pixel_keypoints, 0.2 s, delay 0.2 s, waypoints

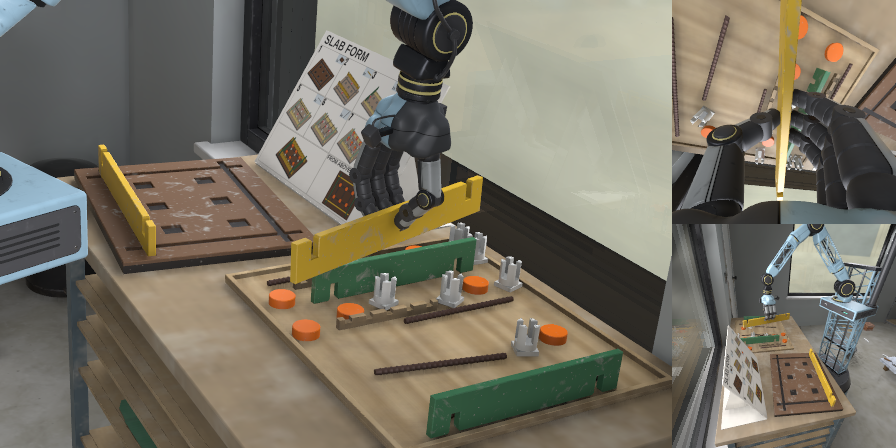R 85 -18 1551, -14 88 45, -71 -41 57, 5, tips 0 -15 175, 30 14 178, 0 14 177, -30 14 177. Camera 1556, 6 -92 -39

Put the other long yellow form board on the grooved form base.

R526354551517469550506461545t500533481i500482492m500482492r500482492
